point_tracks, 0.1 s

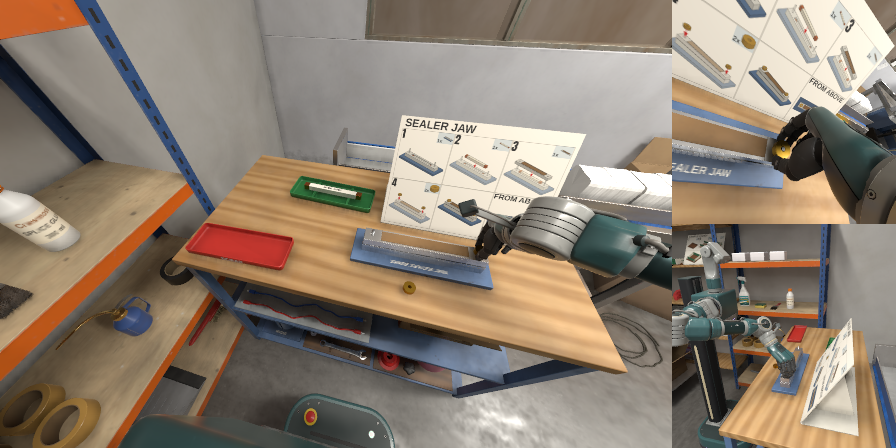R 342 62 528, 0 66 75, 51 -65 57, 21, tips 15 28 124, 21 65 126, 4 64 125, -13 58 122, -28 60 109. Base. Camera 519, 0 -66 -75
0: (510.1, 214.0, 0.438)
1: (479.1, 255.6, 0.517)
2: (481.5, 243.2, 0.540)
3: (0.015, 0.028, 0.124)
4: (0.021, 0.065, 0.126)
5: (0.004, 0.064, 0.125)
6: (-0.013, 0.058, 0.122)
7: (-0.028, 0.060, 0.109)
base: (0.000, 0.000, 0.000)

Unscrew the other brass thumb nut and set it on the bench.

0: (510.3, 214.3, 0.437)
1: (482.3, 254.3, 0.519)
2: (478.6, 245.1, 0.536)
3: (0.016, 0.045, 0.119)
4: (0.020, 0.053, 0.122)
5: (0.004, 0.059, 0.123)
